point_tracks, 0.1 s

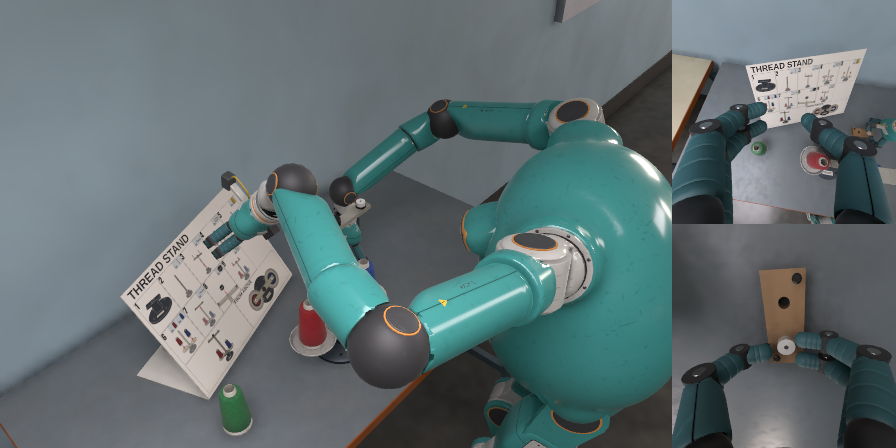R 30 106 1610, 5 79 61, -72 -40 57, 22, tips 0 -20 130, 12 19 131, -12 19 131. L -188 22 1064, -53 32 78, 60 -52 61, 38, tips 0 28 146, 12 -27 146, -12 -27 146. Base. Camera 1088, -5 -79 -61
0: (344.5, 227.5, 1.536)
1: (352.1, 266.4, 1.598)
2: (340.6, 259.6, 1.622)
3: (0.000, -0.020, 0.130)
4: (0.012, 0.019, 0.131)
5: (-0.012, 0.019, 0.131)
10: (257.3, 213.0, 0.970)
11: (239.1, 227.1, 1.082)
12: (215.9, 244.5, 1.046)
13: (0.000, 0.028, 0.146)
14: (0.012, -0.027, 0.146)
15: (-0.012, -0.027, 0.146)
base: (0.000, 0.000, 0.000)

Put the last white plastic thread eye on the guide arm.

0: (344.7, 230.0, 1.541)
1: (352.2, 268.7, 1.603)
2: (340.8, 261.8, 1.627)
5: (-0.012, 0.020, 0.131)
10: (257.3, 213.0, 0.969)
11: (239.1, 227.1, 1.081)
12: (215.9, 244.4, 1.046)
14: (0.012, -0.028, 0.146)
